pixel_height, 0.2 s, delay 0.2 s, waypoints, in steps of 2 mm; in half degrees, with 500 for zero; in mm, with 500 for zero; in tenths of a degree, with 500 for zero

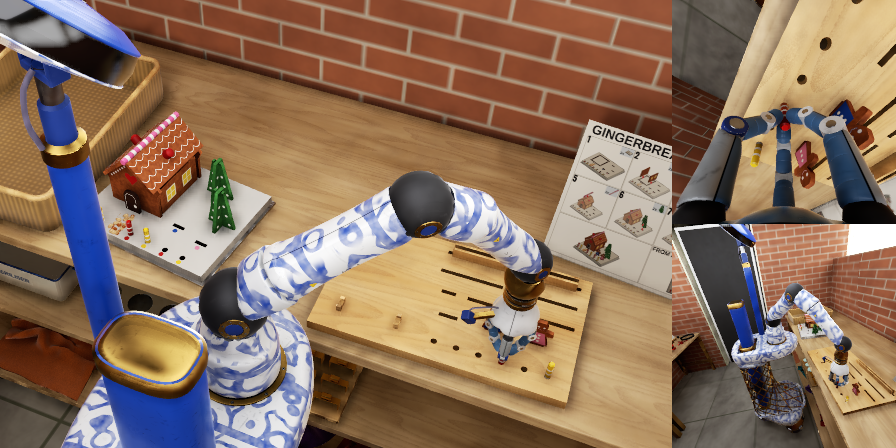R 364 1353 989, 0 100 -1, 34 1 94, 6, tips 0 -10 146, 10 6 146, -11 6 146. Base. Camera 2216, 2 72 70, 100 -3 0

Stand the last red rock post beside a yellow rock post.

R504344438500500500494t500511494i486492491m514493492 B500500500
